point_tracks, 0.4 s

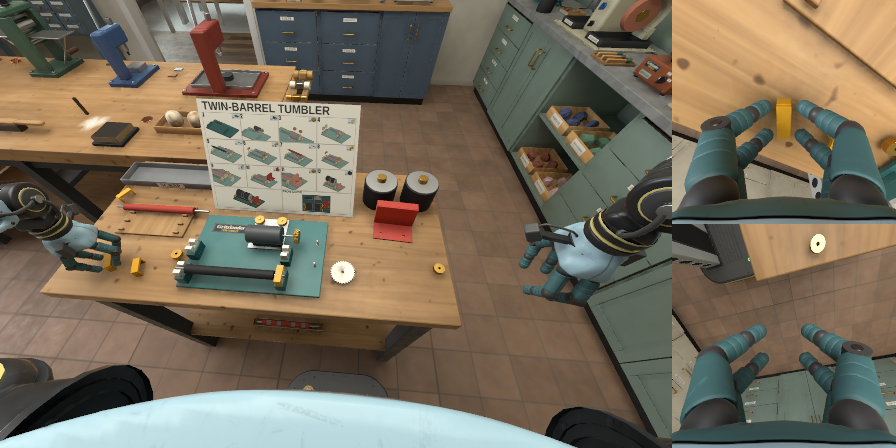R 361 96 432, 0 58 81, 29 -78 56, 35, tips 19 -26 131, 19 26 131, -19 26 131, -19 -26 131. L -584 89 619, 0 58 81, 91 -35 24, 25, tips 18 21 131, 19 -21 131, -19 -20 131, -19 21 131. Base. Camera 583, 0 -58 -81
0: (597.6, 242.3, 0.335)
1: (541.1, 291.8, 0.417)
2: (535.6, 263.8, 0.447)
3: (0.019, -0.026, 0.131)
4: (0.019, 0.026, 0.131)
5: (-0.019, 0.026, 0.131)
6: (-0.019, -0.026, 0.131)
10: (62.3, 232.1, 0.521)
11: (115.5, 254.8, 0.624)
12: (95.2, 261.6, 0.613)
13: (0.018, 0.021, 0.131)
14: (0.019, -0.021, 0.131)
15: (-0.019, -0.020, 0.131)
16: (-0.019, 0.021, 0.131)
base: (0.000, 0.000, 0.000)

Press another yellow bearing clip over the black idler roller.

0: (597.7, 242.3, 0.335)
1: (541.1, 291.8, 0.417)
2: (535.6, 263.9, 0.447)
3: (0.019, -0.025, 0.131)
10: (62.5, 232.2, 0.521)
11: (113.4, 255.5, 0.623)
12: (97.6, 260.8, 0.614)
13: (0.018, 0.016, 0.131)
14: (0.019, -0.016, 0.131)
15: (-0.019, -0.016, 0.131)
16: (-0.019, 0.017, 0.131)
